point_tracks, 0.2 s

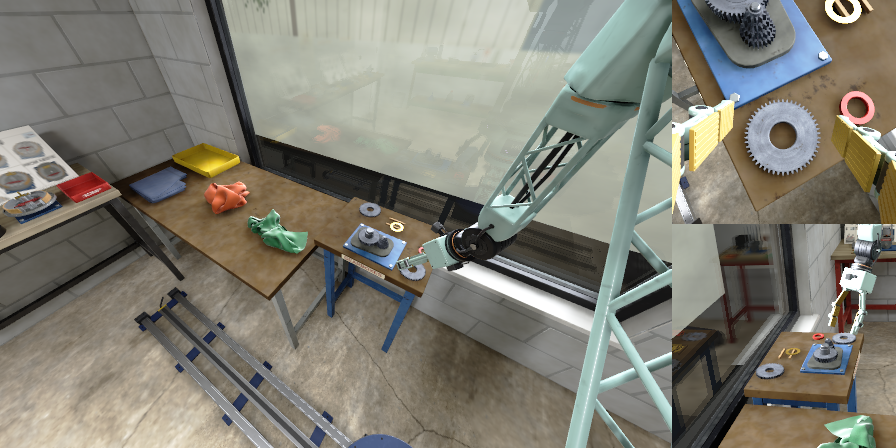R 300 137 851, -19 31 93, 93 -25 27, 117. Camera 1595, 0 -72 -69
0: (432.8, 253.1, 0.739)
1: (398.6, 264.5, 0.832)
2: (428.6, 253.7, 0.869)

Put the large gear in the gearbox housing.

0: (432.4, 253.3, 0.740)
1: (398.5, 264.9, 0.833)
2: (428.5, 254.2, 0.870)
